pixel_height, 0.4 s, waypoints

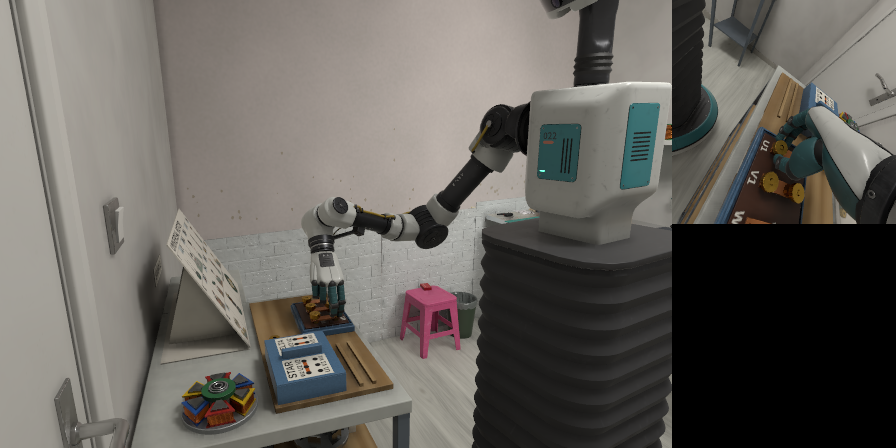R -16 431 950, 0 100 0, 19 0 -98, 18, tips 14 31 124, 24 64 125, 7 63 124, -10 40 60, -21 40 54. Base. Camera 493, -1 23 97, 100 3 0

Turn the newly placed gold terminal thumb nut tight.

R334307062499607501486t503509497i499494499m500496499r500501497l500500498 B500499500
